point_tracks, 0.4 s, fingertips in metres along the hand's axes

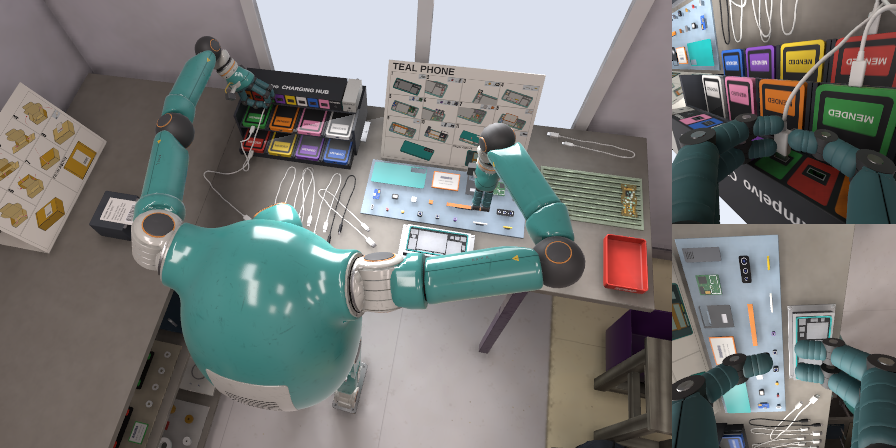R 361 -67 1309, 9 47 88, -21 87 -45, 18, tips 0 -18 129, 12 17 130, -12 17 131. L -211 -359 1583, 61 53 59, -73 11 67, 6, tips 0 12 128, 12 -8 132, -12 -13 132. Base. Camera 1348, -9 -47 -88
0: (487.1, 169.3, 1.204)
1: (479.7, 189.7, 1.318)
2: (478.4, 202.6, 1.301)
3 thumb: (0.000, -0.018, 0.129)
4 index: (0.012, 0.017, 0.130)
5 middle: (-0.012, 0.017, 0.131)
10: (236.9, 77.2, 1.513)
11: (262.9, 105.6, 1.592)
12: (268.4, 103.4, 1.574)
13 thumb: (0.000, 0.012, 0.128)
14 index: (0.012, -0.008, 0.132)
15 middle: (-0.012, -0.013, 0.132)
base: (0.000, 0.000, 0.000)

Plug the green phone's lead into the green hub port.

0: (487.2, 168.9, 1.205)
1: (479.7, 189.4, 1.319)
2: (478.4, 202.3, 1.302)
3 thumb: (0.000, -0.019, 0.129)
10: (237.6, 75.2, 1.513)
11: (264.3, 103.0, 1.591)
12: (268.5, 101.3, 1.577)
13 thumb: (0.000, 0.000, 0.121)
14 index: (0.012, 0.004, 0.124)
15 middle: (-0.012, -0.002, 0.125)
